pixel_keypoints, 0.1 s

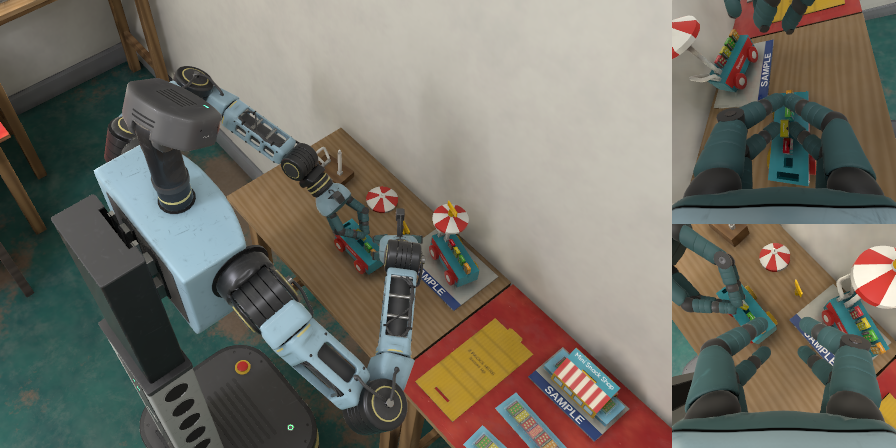R 138 50 1715, 2 -8 100, 100 1 -2, 32, tips 19 -24 131, 19 24 131, -19 24 131, -19 -24 131. L 58 18 1795, 65 73 22, -72 68 -14, 0, tips 19 6 130, 19 -7 130, -19 -11 131, -19 12 131. Base. Camera 1578, -2 -58 -81

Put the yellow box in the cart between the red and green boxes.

R562540500t500499500i500500500m500499499r500500500 L490457500518517501525508500t500498500i500503499m500504498r500494498 B500500500
